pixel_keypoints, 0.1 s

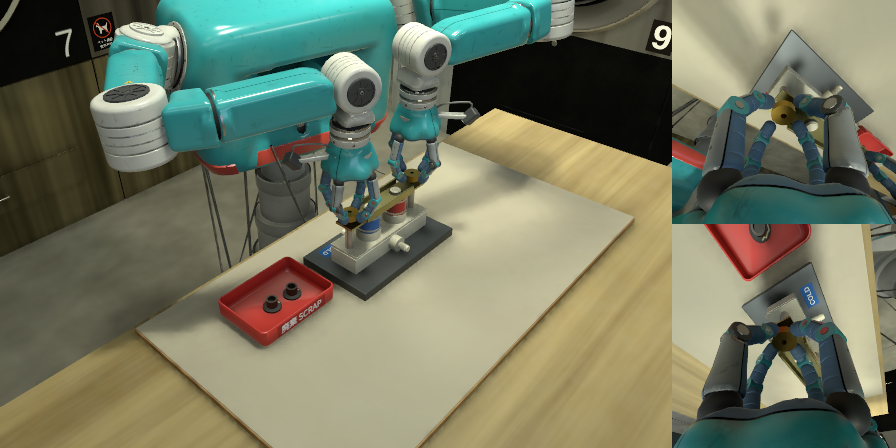R 21 -19 993, 1 81 58, 47 -52 72, 23, tips 0 -17 123, 18 0 123, 0 19 122, -18 0 123. L 131 -91 1085, 1 81 59, 64 45 -62, 33, tips 0 23 124, 23 0 123, 0 -23 123, -23 0 124. Base. Camera 1477, -1 -81 -58

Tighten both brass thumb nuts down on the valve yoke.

R513378500506487503519471498t500499500i501500500m500501500r499500500 L580325502582426509568416495t500494500i494500500m500505500r507500500 B500500500
